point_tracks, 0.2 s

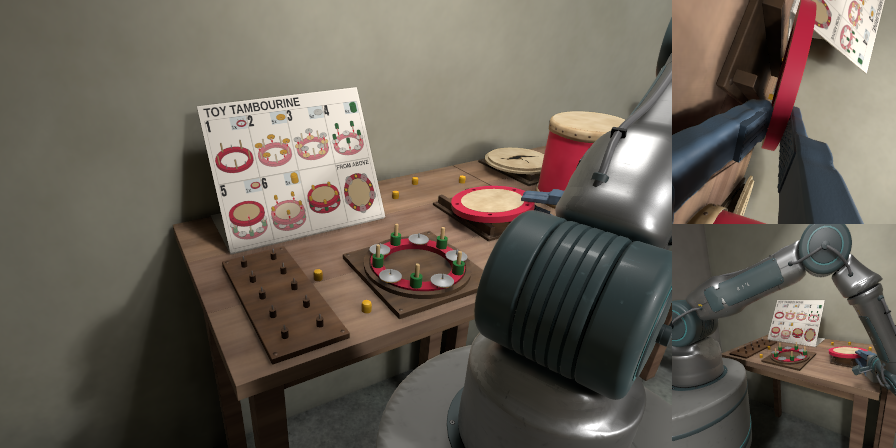R 396 -50 991, -82 -15 56, -11 -91 -41, 13. Camera 491, -1 -88 -48
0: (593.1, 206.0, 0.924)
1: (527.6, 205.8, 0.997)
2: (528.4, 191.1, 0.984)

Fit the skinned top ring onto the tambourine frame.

0: (593.2, 205.2, 0.924)
1: (527.7, 203.1, 0.996)
2: (528.4, 191.2, 0.985)
